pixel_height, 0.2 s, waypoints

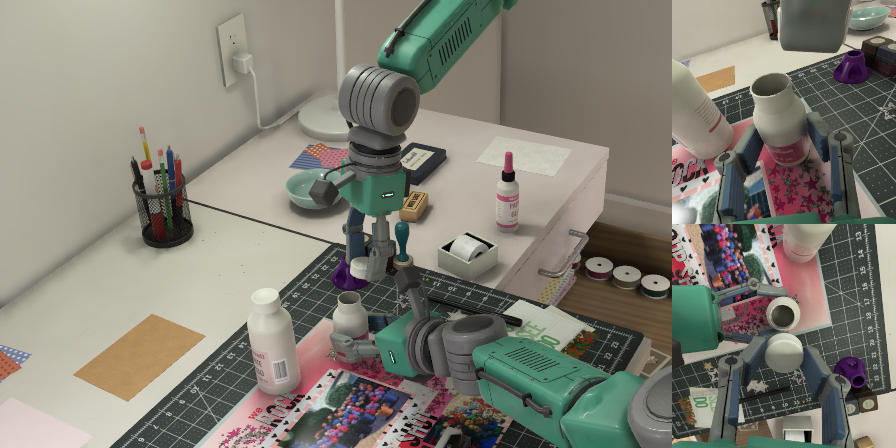R -13 723 1049, -13 98 -13, -49 5 87, 36. L -32 809 1020, -65 34 68, 72 0 70, 43. Camera 851, -4 53 85, 100 7 0

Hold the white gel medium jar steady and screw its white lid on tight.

R359270120500501500491 L354330042498500500491
